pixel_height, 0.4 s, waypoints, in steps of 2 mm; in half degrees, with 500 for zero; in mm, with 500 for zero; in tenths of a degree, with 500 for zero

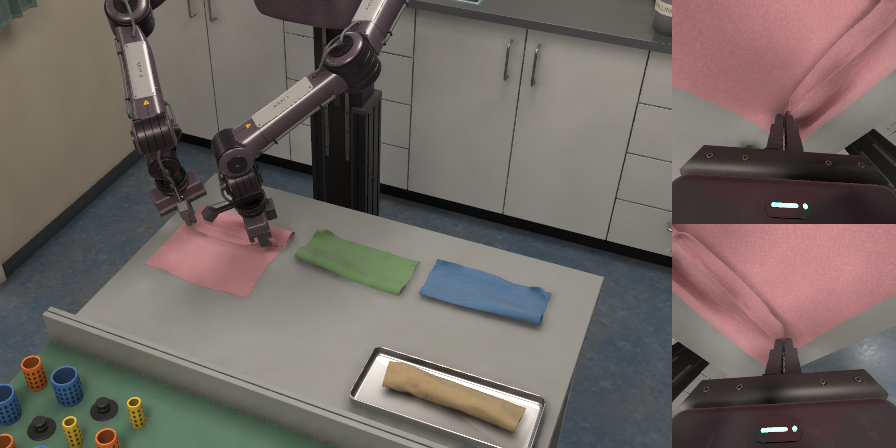R -345 1202 1547, 12 96 27, -87 23 -43, 2. L -174 1203 1470, 12 96 27, -24 -23 94, 2. Base. Camera 2069, -1 62 78, 100 1 0

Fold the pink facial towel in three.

R189220432501505501498 L261241432499495498501 B500501500
